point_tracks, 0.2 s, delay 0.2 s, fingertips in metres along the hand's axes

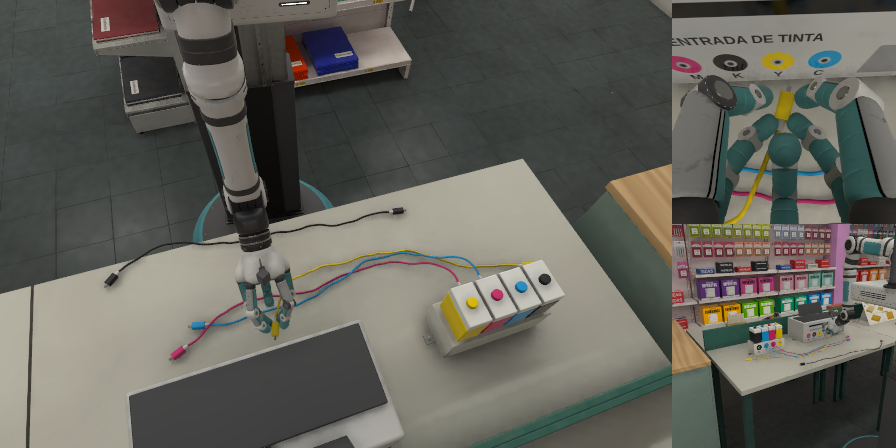R -123 188 848, 18 96 20, -74 -1 67, 24, tips 0 -29 147, 27 -9 146, 7 7 147, 13 -17 93, -11 -5 146. Camera 897, 4 -53 -85
0: (259.5, 260.7, 0.824)
1: (279.8, 319.8, 0.833)
2: (265.4, 316.4, 0.863)
3 thumb: (0.000, -0.029, 0.147)
4 index: (0.027, -0.009, 0.146)
5 middle: (0.007, 0.007, 0.147)
6 ring: (0.013, -0.017, 0.093)
7 little: (-0.011, -0.005, 0.146)

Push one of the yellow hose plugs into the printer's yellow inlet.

0: (259.6, 266.7, 0.828)
1: (281.2, 324.5, 0.840)
2: (267.8, 321.8, 0.866)
3 thumb: (0.000, -0.028, 0.146)
4 index: (0.027, -0.009, 0.147)
5 middle: (-0.004, 0.000, 0.140)
7 little: (-0.001, 0.001, 0.139)
